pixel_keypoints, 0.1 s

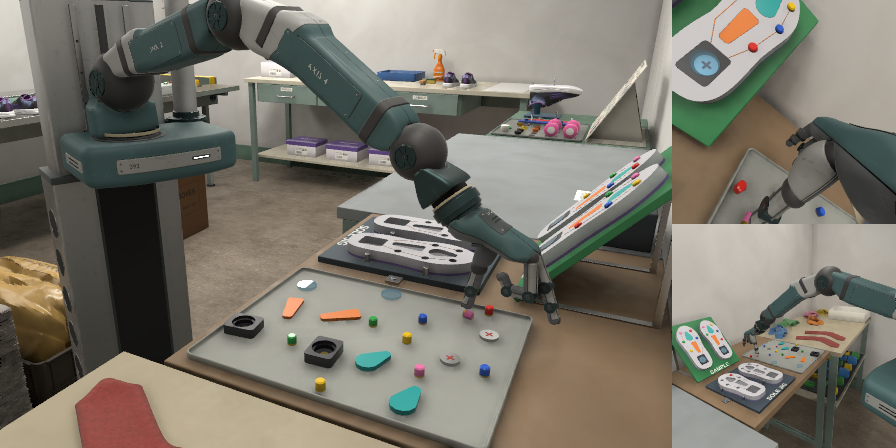R 228 110 730, 9 96 27, 81 8 -59, 69, tips 15 -10 124, 15 104 124, 7 43 74. Camera 388, 0 -94 -34

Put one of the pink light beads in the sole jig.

R669501505640624503702640507t500500500i500500500m500500500
